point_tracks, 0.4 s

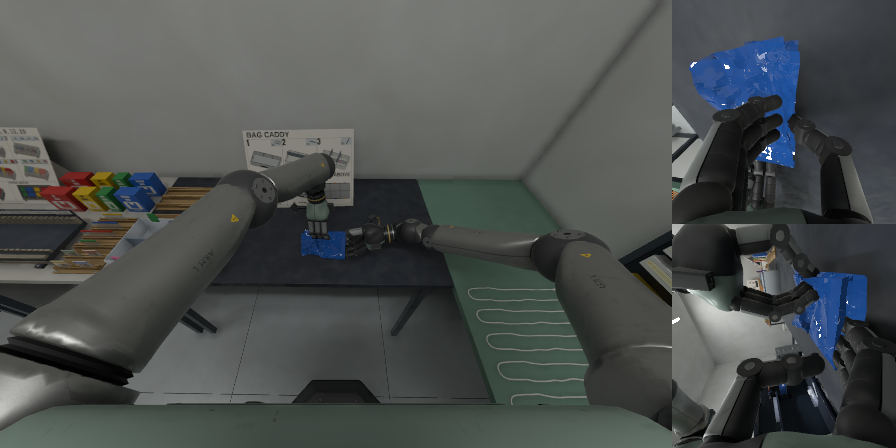R 12 52 747, -98 13 17, 21 64 74, 19, tips 0 27 111, 23 64 147, 0 64 147, -23 64 147. L -48 35 822, 10 78 61, 21 -62 76, 2, tips 0 11 145, 23 -11 147, 0 -9 146, -23 -11 147. Base. Head 0 49. Camera 1430, 0 -66 -76
0: (374.8, 234.2, 0.727)
1: (337.4, 235.0, 0.732)
2: (339.7, 242.0, 0.761)
3: (0.000, 0.027, 0.111)
4: (0.023, 0.064, 0.147)
5: (0.000, 0.064, 0.147)
6: (-0.023, 0.064, 0.147)
10: (317.1, 205.3, 0.749)
11: (322.6, 230.5, 0.831)
12: (321.1, 234.5, 0.814)
13: (0.000, 0.011, 0.145)
14: (0.023, -0.011, 0.147)
15: (0.000, -0.009, 0.146)
16: (-0.023, -0.011, 0.147)
base: (0.000, 0.000, 0.000)
head: (0.000, 0.852)

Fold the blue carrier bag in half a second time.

0: (374.9, 234.6, 0.728)
1: (337.5, 235.3, 0.733)
2: (339.9, 242.5, 0.763)
4: (0.023, 0.066, 0.147)
5: (0.000, 0.065, 0.146)
6: (-0.023, 0.066, 0.147)
10: (318.0, 204.7, 0.751)
11: (324.2, 225.3, 0.851)
12: (320.6, 235.5, 0.812)
13: (0.000, 0.026, 0.145)
14: (0.023, -0.026, 0.146)
15: (0.000, -0.025, 0.147)
16: (-0.023, -0.025, 0.147)
